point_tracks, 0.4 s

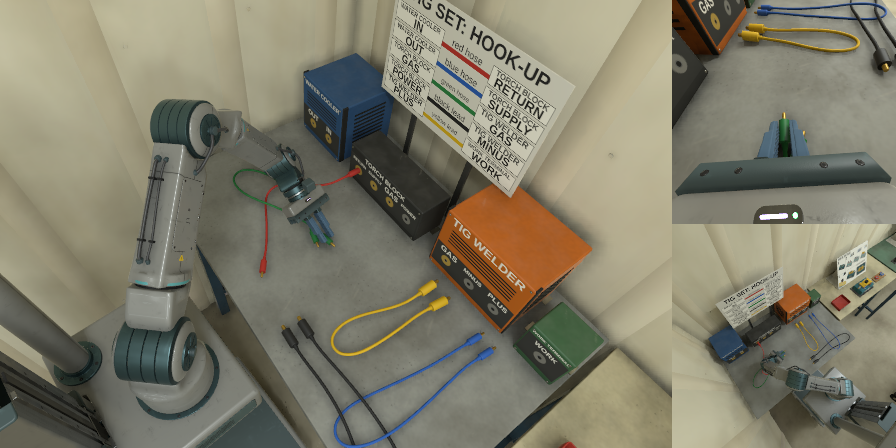R -27 29 1167, 52 82 23, -69 56 -45, 15. Base. Camera 1852, 5 -58 -81
0: (299.8, 195.5, 1.140)
1: (329.4, 230.6, 1.175)
2: (319.9, 238.3, 1.160)
base: (0.000, 0.000, 0.000)

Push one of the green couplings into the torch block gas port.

0: (303.9, 179.8, 1.081)
1: (337.2, 212.8, 1.126)
2: (333.1, 218.4, 1.116)
